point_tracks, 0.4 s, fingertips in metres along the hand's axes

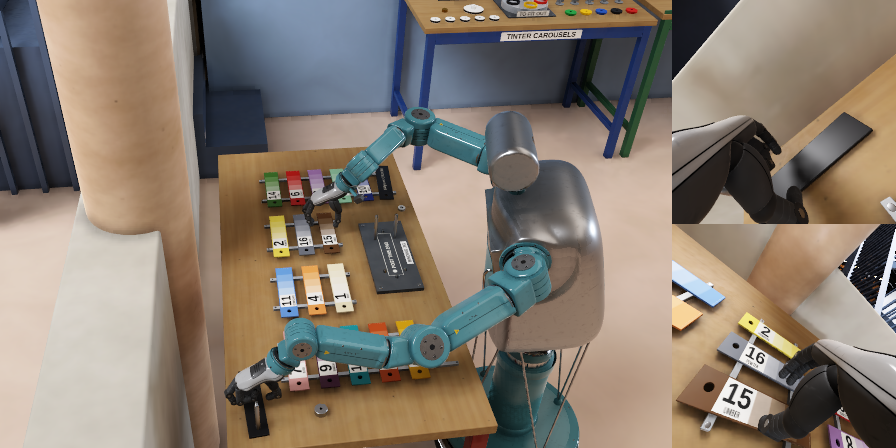R -36 -5 2115, -2 79 61, -99 -9 8, 56, tips 15 12 124, 21 83 126, 4 83 125. L -183 399 1621, -2 79 61, 97 -13 20, 32, tips 16 -14 109, 16 -79 110, 6 -44 74. Base. Camera 1333, 2 -79 -61
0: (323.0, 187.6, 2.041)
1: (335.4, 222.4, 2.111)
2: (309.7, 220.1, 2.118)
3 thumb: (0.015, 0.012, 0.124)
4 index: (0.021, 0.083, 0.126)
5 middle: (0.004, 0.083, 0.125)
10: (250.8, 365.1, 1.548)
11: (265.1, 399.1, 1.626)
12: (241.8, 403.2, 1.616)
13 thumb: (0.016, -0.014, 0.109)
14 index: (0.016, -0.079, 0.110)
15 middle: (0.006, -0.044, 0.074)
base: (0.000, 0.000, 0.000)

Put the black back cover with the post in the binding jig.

0: (323.0, 188.7, 2.043)
1: (333.8, 223.3, 2.114)
2: (311.4, 221.3, 2.119)
3 thumb: (0.014, 0.014, 0.124)
4 index: (0.021, 0.079, 0.126)
5 middle: (0.004, 0.080, 0.125)
10: (250.9, 366.3, 1.550)
11: (264.9, 400.3, 1.629)
12: (242.1, 404.3, 1.618)
13 thumb: (0.016, -0.015, 0.108)
14 index: (0.016, -0.079, 0.109)
15 middle: (0.006, -0.044, 0.075)
